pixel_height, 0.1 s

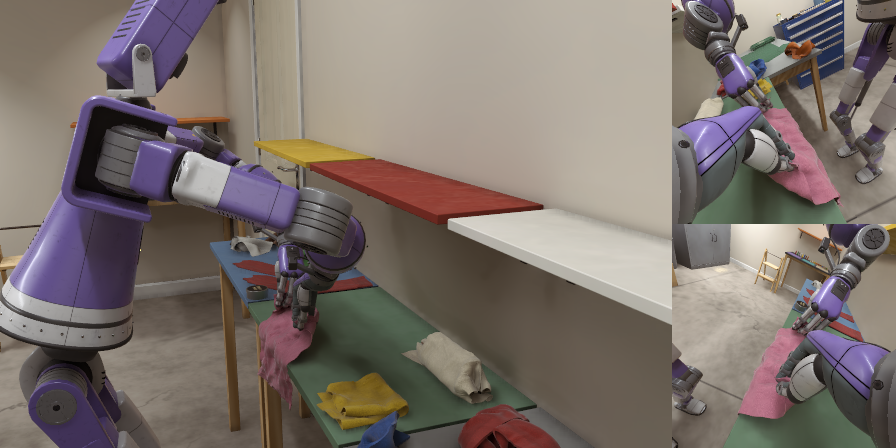R -92 529 1371, -18 98 -7, -29 1 96, 0, tips 14 41 123, 20 53 125, 4 54 124, -13 50 121. L -144 529 1523, -19 98 -6, -32 0 95, 0, tips 15 -38 126, 23 -50 126, 4 -49 126, -13 -48 122. Base. Camera 605, 0 22 98, 100 2 0

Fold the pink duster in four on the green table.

R309324069502501494501t502507497i500495498m500499499r501499500 L290302068502499494500t502483494i497509496m500505498r500500500 B500500500
